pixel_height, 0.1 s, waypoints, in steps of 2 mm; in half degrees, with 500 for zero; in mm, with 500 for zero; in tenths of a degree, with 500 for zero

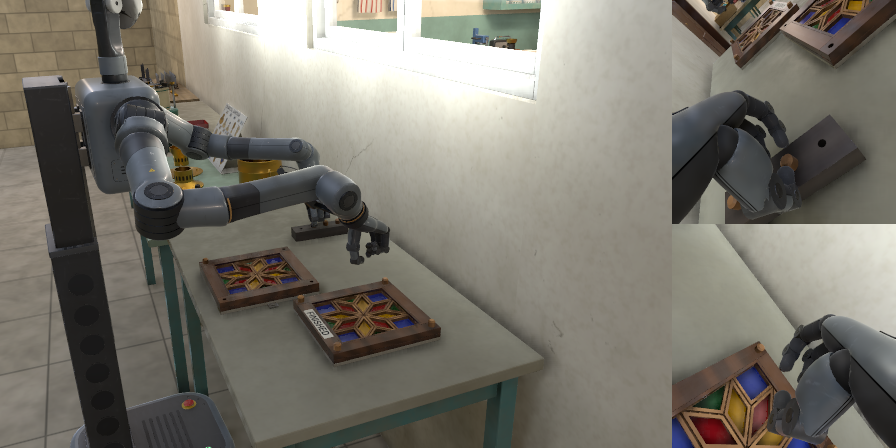R 60 591 1267, 0 100 1, 69 0 72, 11, tips 17 27 108, 26 65 109, 6 44 75, -13 40 67. L -77 689 1746, 3 100 -5, -33 6 94, 11, tips 17 -27 108, 26 -65 109, 6 -44 75, -13 -40 66. Base. Camera 1547, -1 37 93, 100 2 0

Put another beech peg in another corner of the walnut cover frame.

R365260478500499500501t500500500i500500500m500499500r500501500 L314225427499502500494t500496500i500505500m500500499r500500499
